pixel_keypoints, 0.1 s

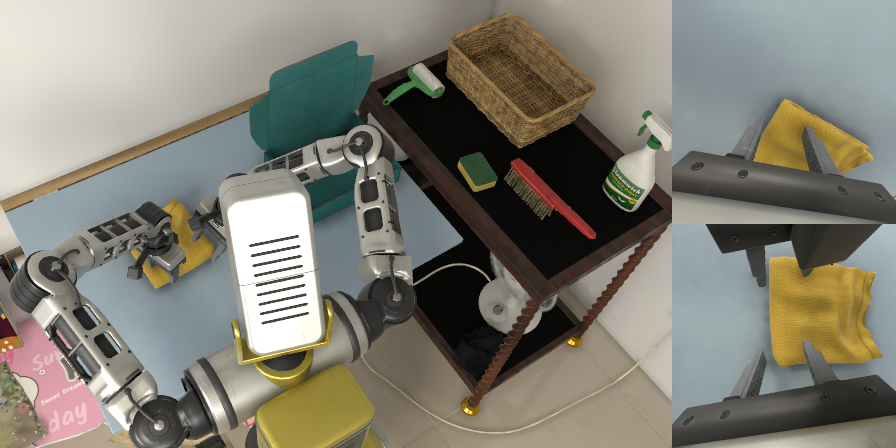R -292 49 1656, -45 56 70, -72 -69 9, 52. L -381 102 1618, -9 52 85, -80 -54 24, 52. Base. Camera 1460, 7 -56 -82

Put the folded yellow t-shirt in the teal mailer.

R390492507 L323532507317559506341586507 B500500500
